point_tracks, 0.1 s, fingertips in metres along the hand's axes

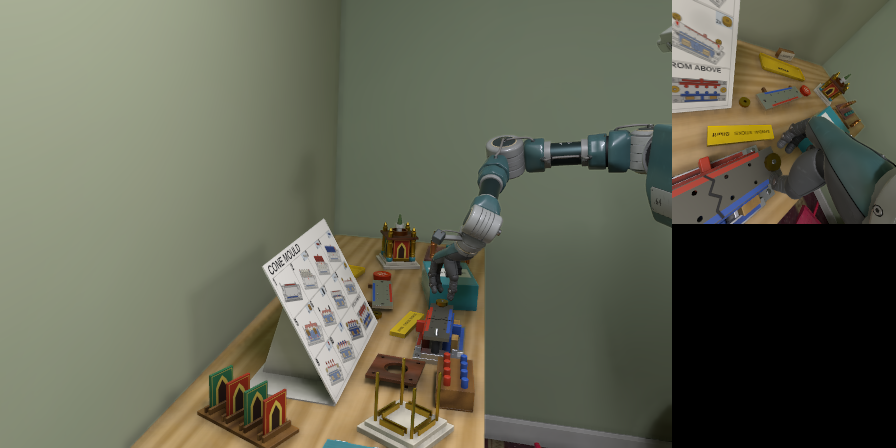R 266 166 1514, -3 97 24, -41 -23 88, 38, tips 15 20 124, 24 74 126, 6 74 125, -10 40 66, -22 39 59. Base. Camera 617, 3 -97 -24
0: (446.2, 243.6, 1.485)
1: (449.5, 294.2, 1.489)
2: (436.2, 286.5, 1.540)
3 thumb: (0.015, 0.020, 0.124)
4 index: (0.024, 0.074, 0.126)
5 middle: (0.006, 0.074, 0.125)
6 ring: (-0.010, 0.040, 0.066)
7 little: (-0.022, 0.039, 0.059)
base: (0.000, 0.000, 0.000)

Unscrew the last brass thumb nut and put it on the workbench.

0: (446.1, 245.3, 1.488)
1: (449.4, 295.8, 1.491)
2: (436.2, 288.1, 1.542)
3 thumb: (0.015, 0.021, 0.125)
4 index: (0.024, 0.073, 0.126)
7 little: (-0.021, 0.039, 0.059)
